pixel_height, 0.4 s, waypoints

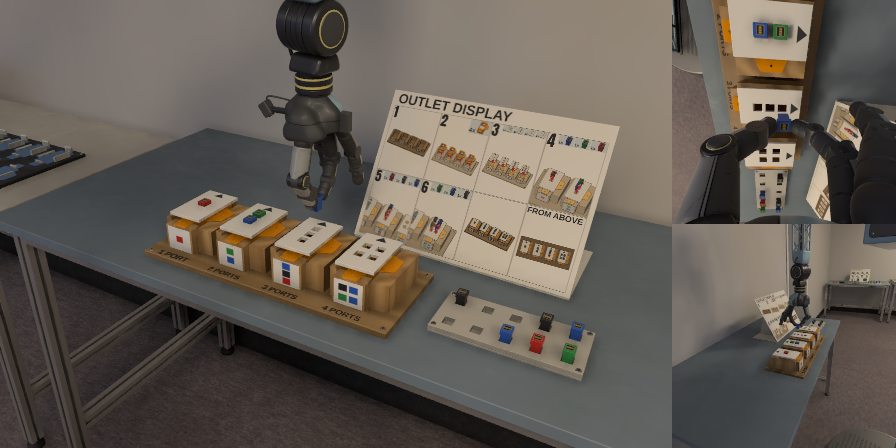R -28 427 953, 2 100 4, 49 -4 87, 15, tips 0 -20 175, 30 94 176, 0 18 177, -30 95 176. Camera 577, 1 46 89, 100 -1 0

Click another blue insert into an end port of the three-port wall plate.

R317204124500500500485t500509497i500500500m500488496r500500500
